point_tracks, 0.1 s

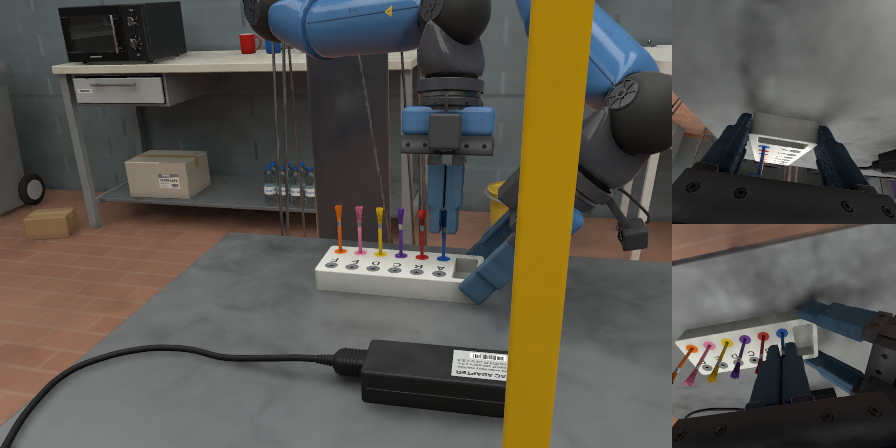R 118 -2 658, -3 99 12, 96 6 -27, 6. L 154 51 649, -58 68 45, -28 36 -89, 70. Camera 312, -5 -93 -36
0: (448.6, 109.7, 0.644)
1: (431.0, 220.2, 0.662)
2: (455.3, 221.6, 0.655)
10: (560.7, 192.2, 0.595)
11: (475.0, 289.5, 0.609)
12: (480.3, 253.8, 0.689)

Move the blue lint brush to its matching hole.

0: (448.4, 110.4, 0.645)
1: (424.1, 220.5, 0.664)
2: (462.3, 222.6, 0.653)
10: (560.7, 192.6, 0.595)
11: (475.4, 286.7, 0.615)
12: (479.9, 256.5, 0.683)
